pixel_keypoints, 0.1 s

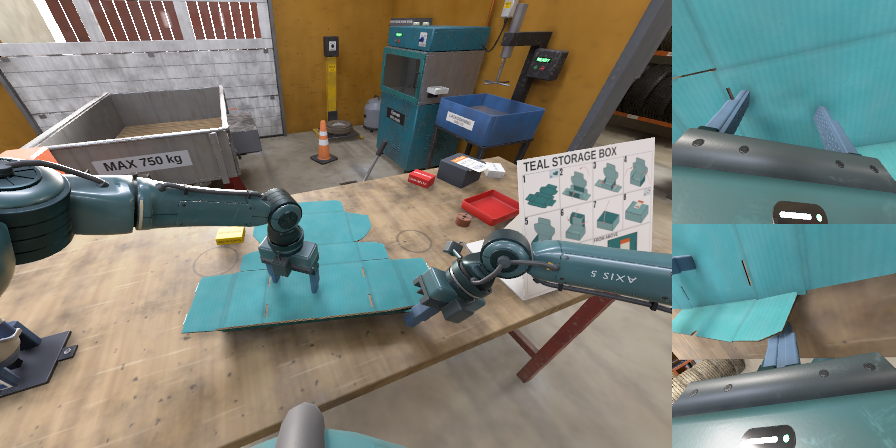R 145 182 503, -51 67 54, 86 33 39, 0. L -93 132 599, 2 75 66, 95 18 -24, 86. Base. Head -6 38. Camera 487, 0 -79 -61

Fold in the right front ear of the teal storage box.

R612558550564612539572615538 L451536512481599508437581512 B500500500 E500500
